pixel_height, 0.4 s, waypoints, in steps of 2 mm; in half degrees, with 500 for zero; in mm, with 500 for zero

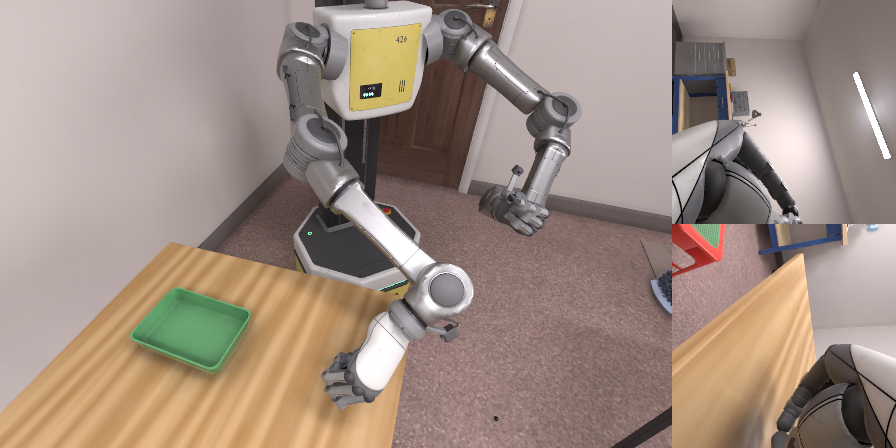R -11 550 264, -69 69 21, -33 -5 -94, 0, tips 18 41 122, 19 59 124, 7 47 77, -11 43 68. L 319 369 505, -68 -62 -40, -51 0 86, 0, tips 17 -39 134, 18 -61 135, 7 -49 68, -11 -47 60. Camera 1273, 0 64 76, 100 1 0

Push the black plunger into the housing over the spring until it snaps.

R329370368495506489500t500502499i500498499m500500500r500500501 L512198452500500500499t497465483i507534481r500501500
